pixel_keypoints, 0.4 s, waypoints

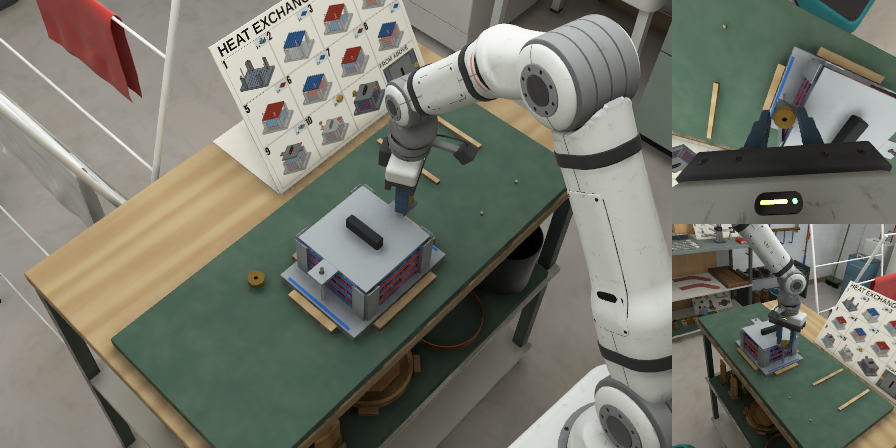R 113 -46 1369, 1 59 80, -31 77 -56, 36. Base. Camera 2047, -1 -60 -80

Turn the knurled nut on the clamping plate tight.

R573384500557441498578473501 B500500500
